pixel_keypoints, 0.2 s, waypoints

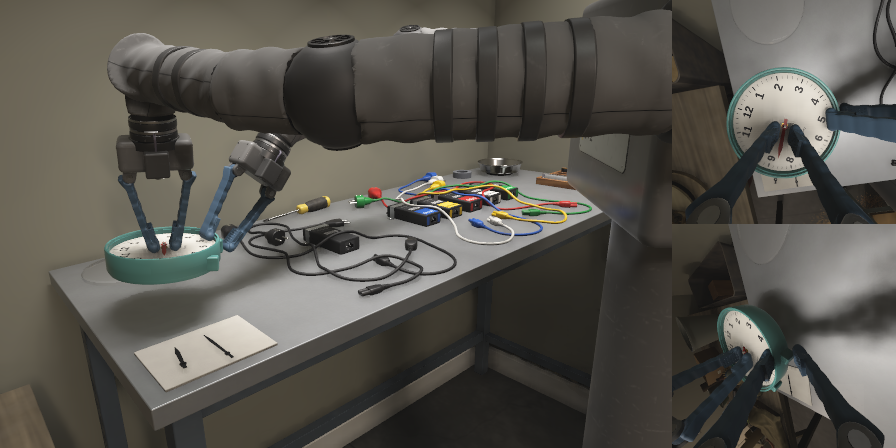R -196 22 834, -47 87 -15, 62 45 64, 28. L -264 26 764, -6 91 41, 94 -9 33, 14. Camera 361, -4 -96 -29

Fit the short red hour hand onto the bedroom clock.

R420427502374508503393525499 L320393480340506483314509480
